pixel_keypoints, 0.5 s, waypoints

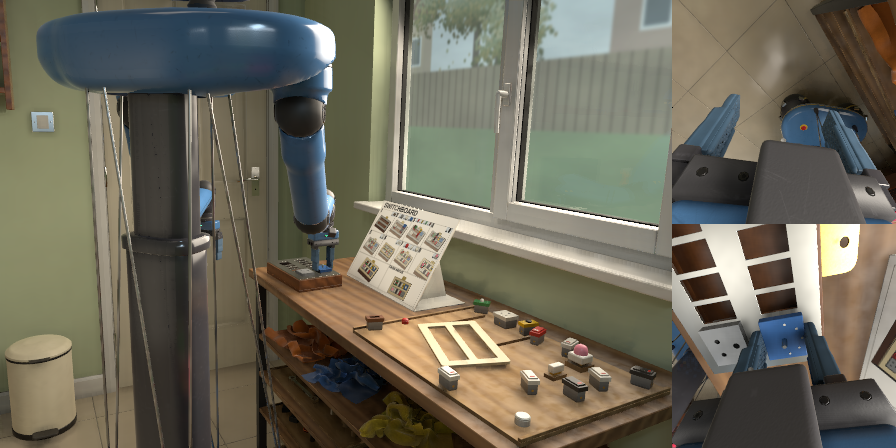R -45 140 1862, -2 98 18, 86 -7 50, 44. L -456 107 1930, -2 98 18, 93 9 -35, 94. Base. Camera 548, 2 -98 -18

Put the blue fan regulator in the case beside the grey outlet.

R486514501478566503493564500 L369494500 B500500500
